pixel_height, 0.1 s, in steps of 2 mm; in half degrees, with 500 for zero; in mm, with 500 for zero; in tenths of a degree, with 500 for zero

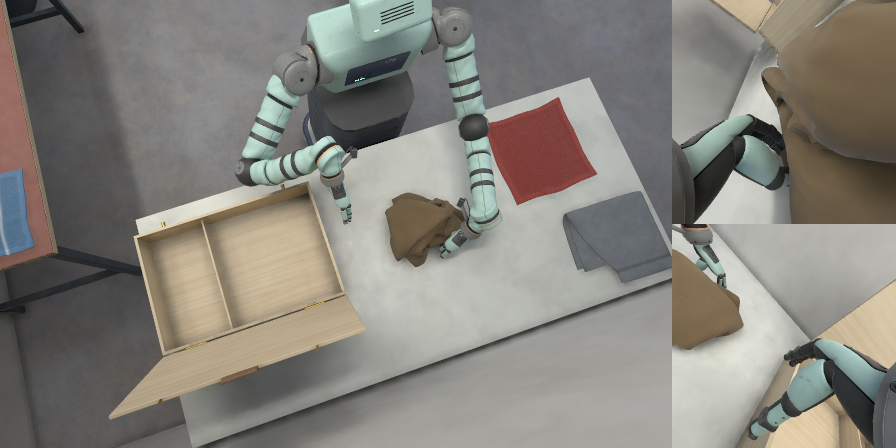R 29 1253 320, 0 100 0, 32 0 -95, 81, tips 13 -10 103, 18 89 104, 3 90 105. L 374 1430 227, 1 100 0, 67 -1 74, 23, tips 13 -24 103, 18 -58 105, 4 -62 105. Base. Camera 2243, 1 98 20, 100 -1 0

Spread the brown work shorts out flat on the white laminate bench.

R341203495 L446245405500500501496t500500500i500501500m500502500 B500500500
